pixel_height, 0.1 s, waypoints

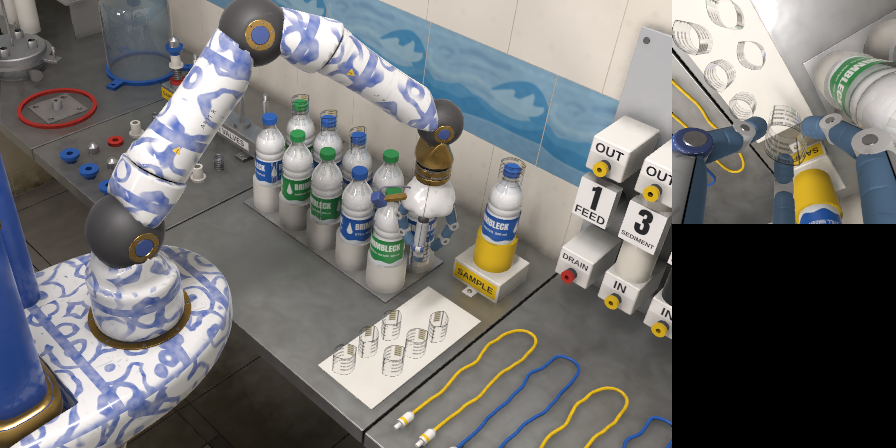R 183 862 1032, -1 100 0, 27 0 96, 34, tips 0 -25 147, 22 13 147, -21 12 147. Base. Camera 1027, 2 62 78, 100 -4 0

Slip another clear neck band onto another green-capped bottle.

R423201233500501501486t500502499i497499499m502499500 B500500500
